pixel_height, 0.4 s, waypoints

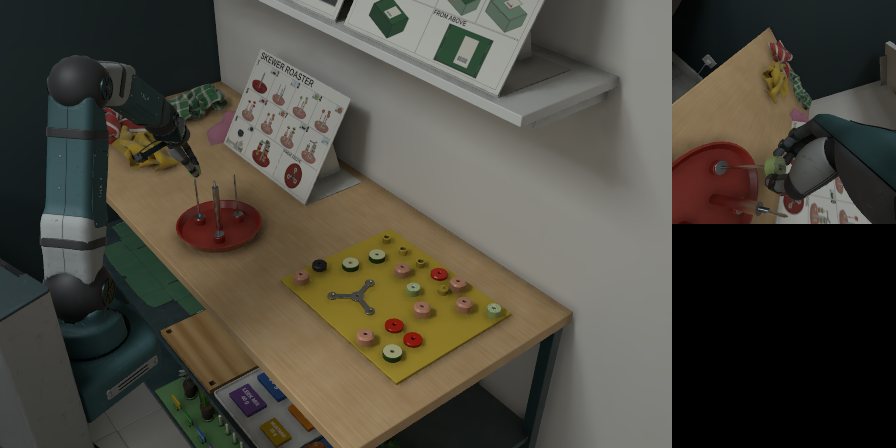R -343 911 1541, 37 92 12, -32 0 95, 23, tips 16 26 124, 24 64 125, 6 65 124. Base. Camera 1081, 0 57 82, 100 0 0

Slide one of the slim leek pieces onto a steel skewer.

R191171159500500500485t501505499i499497499m500499499 B500500500
